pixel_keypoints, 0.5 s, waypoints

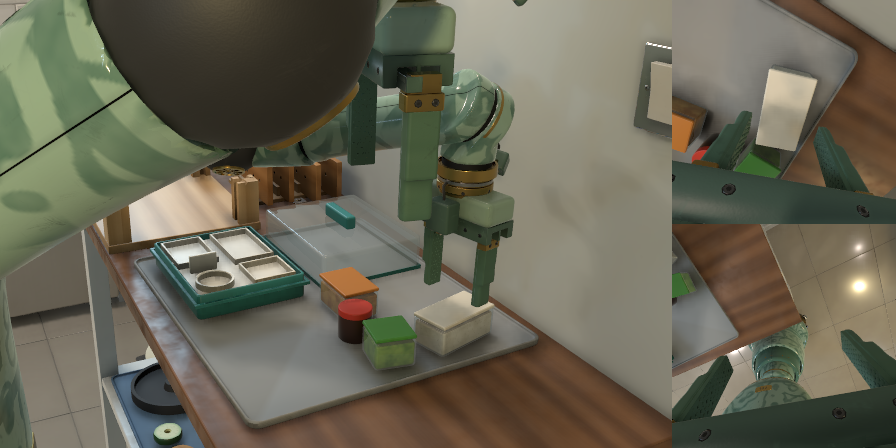R 35 -36 572, -1 93 38, 26 37 -89, 110. L 142 71 955, -3 93 37, 65 29 -70, 64. Base. Camera 503, 1 -93 -38

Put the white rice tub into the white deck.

R554163500 L623500521642656521590619519
